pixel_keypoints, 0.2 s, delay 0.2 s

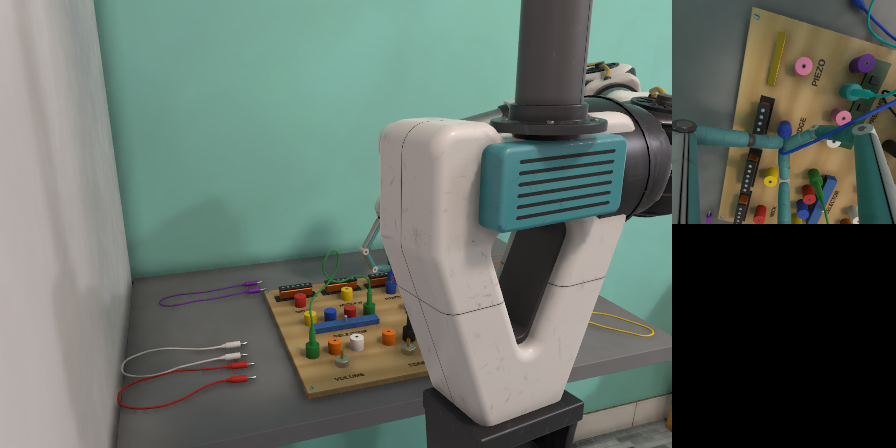R 117 118 1150, -1 95 32, 4 32 -95, 1, tips 0 -7 162, 3 3 161, -8 5 166. Base. Camera 516, -1 -95 -31

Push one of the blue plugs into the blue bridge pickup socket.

R559514506556586515559600493t500519487i475484484m531482477 B500500500
